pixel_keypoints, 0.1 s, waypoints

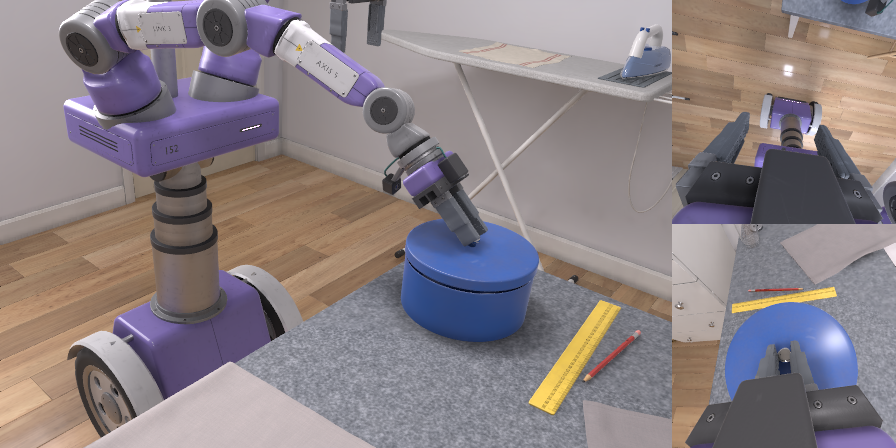R 206 12 930, 56 83 -4, -57 35 -74, 20. L 39 -340 1147, -5 89 45, -66 31 -68, 94. Camera 551, 5 -89 -45

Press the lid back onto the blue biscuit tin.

R590416502636510494631517510 L524133500
